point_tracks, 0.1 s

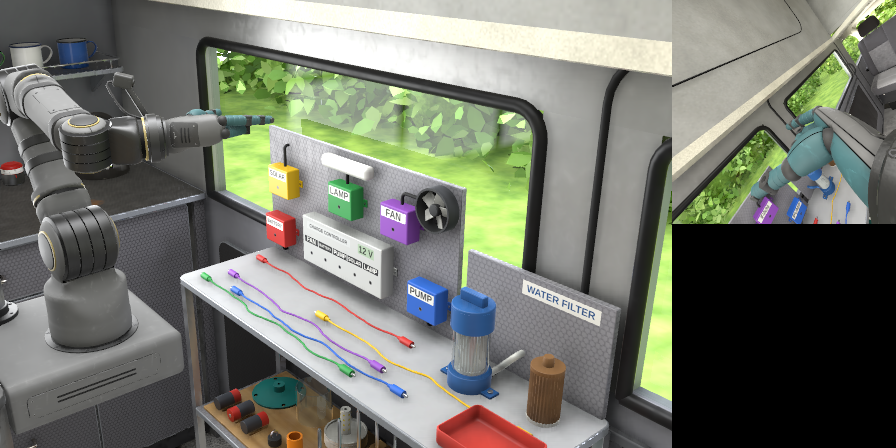R -136 -153 1086, 58 -29 76, 82 17 -55, 61, tips 13 -11 103, 13 89 104, 5 37 63. Base. Camera 747, -1 -93 -37
0: (178.8, 132.6, 0.994)
1: (219.6, 113.3, 1.108)
2: (261.8, 118.8, 1.063)
3: (0.013, -0.011, 0.103)
4: (0.013, 0.089, 0.104)
5: (0.005, 0.037, 0.063)
base: (0.000, 0.000, 0.000)

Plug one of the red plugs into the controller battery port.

0: (205.1, 160.8, 1.011)
1: (242.2, 148.5, 1.130)
2: (283.9, 163.7, 1.089)
3: (0.013, -0.010, 0.103)
